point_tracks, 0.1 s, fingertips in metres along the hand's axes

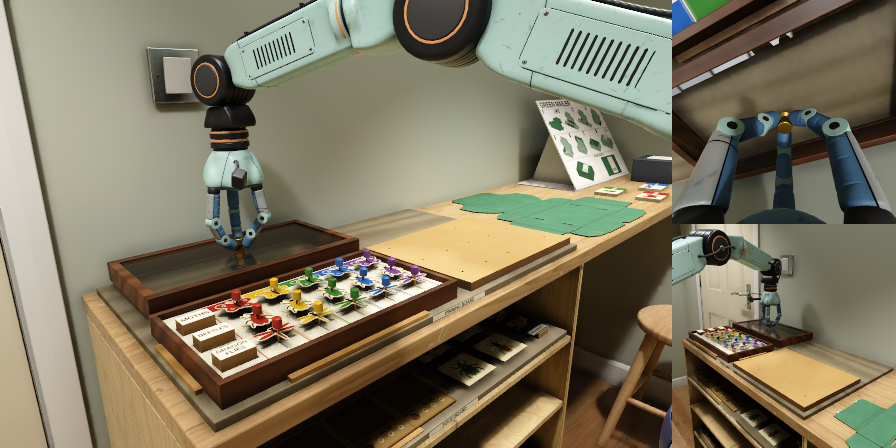R -160 26 757, 4 97 26, -98 -2 21, 11, tips 0 -13 146, 12 7 146, -12 7 146. Base. Camera 291, -3 -96 -27
0: (231.4, 166.5, 0.726)
1: (247.1, 239.2, 0.754)
2: (229.5, 238.7, 0.760)
3 thumb: (0.000, -0.013, 0.146)
4 index: (0.012, 0.007, 0.146)
5 middle: (-0.012, 0.007, 0.146)
base: (0.000, 0.000, 0.000)

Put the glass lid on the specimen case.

0: (230.3, 153.2, 0.721)
1: (248.8, 227.0, 0.747)
2: (225.6, 226.4, 0.756)
3 thumb: (0.000, 0.012, 0.130)
4 index: (-0.018, -0.011, 0.121)
5 middle: (0.019, -0.011, 0.121)
